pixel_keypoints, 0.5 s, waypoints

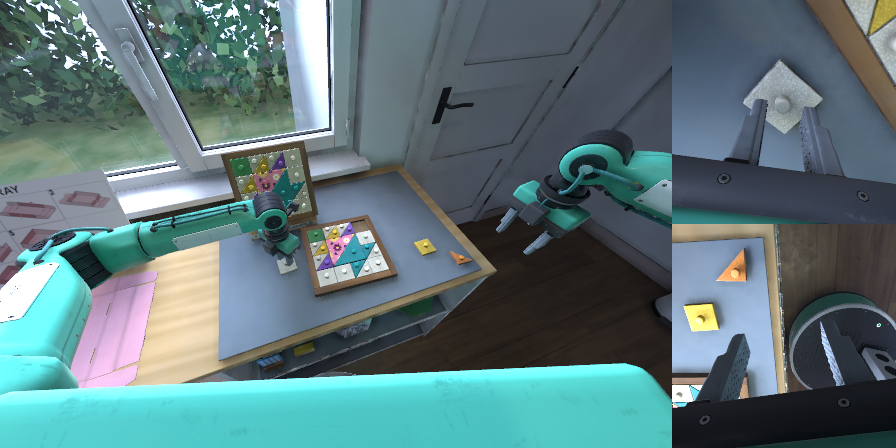R 415 31 516, 0 66 75, 43 67 -60, 60. L -156 106 690, 1 66 75, 82 42 -38, 28. Base. Head -2 49. Camera 1402, 0 -66 -75

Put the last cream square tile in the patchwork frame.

R715461499663501500694538500 L442521525456562523444550522 B500500499 E500500
